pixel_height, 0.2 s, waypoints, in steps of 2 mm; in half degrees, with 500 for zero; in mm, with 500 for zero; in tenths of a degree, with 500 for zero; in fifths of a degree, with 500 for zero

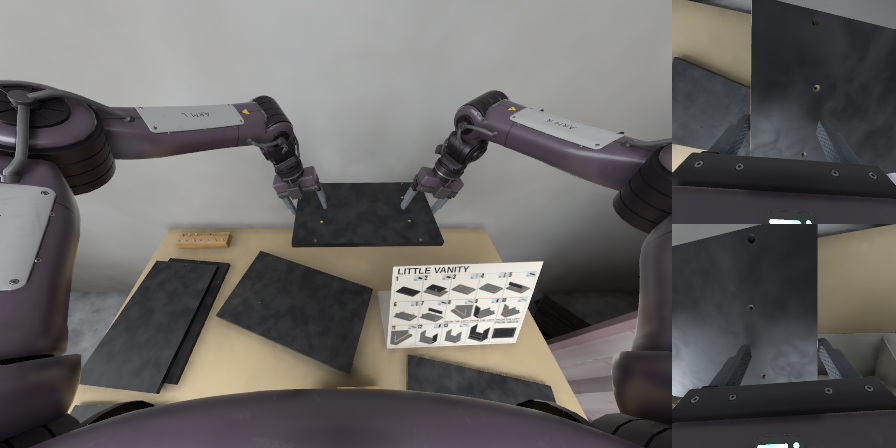R 246 479 463, -25 97 -1, 97 25 0, 85. L -80 478 463, 25 97 0, 97 -25 3, 85. Base. Head 0 50. Camera 1571, 0 77 64, 100 0 0

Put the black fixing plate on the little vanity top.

R413205548501498507495 L315205549501501493495 B500500500
